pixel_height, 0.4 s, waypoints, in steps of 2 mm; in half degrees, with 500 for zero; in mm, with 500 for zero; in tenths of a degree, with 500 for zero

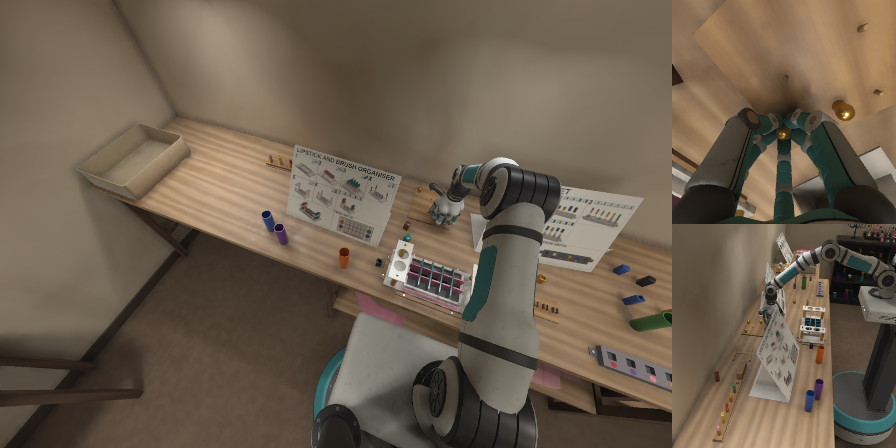R 439 848 585, 0 100 0, 95 0 -31, 14, tips 0 -15 146, 14 -5 147, 8 12 146, -9 12 146, -14 -5 146. Base. Camera 1676, 0 83 55, 100 0 0

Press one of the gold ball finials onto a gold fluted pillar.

R442214431500500500486t500504497i490503495m495492495r505492496l508503495 B500500500
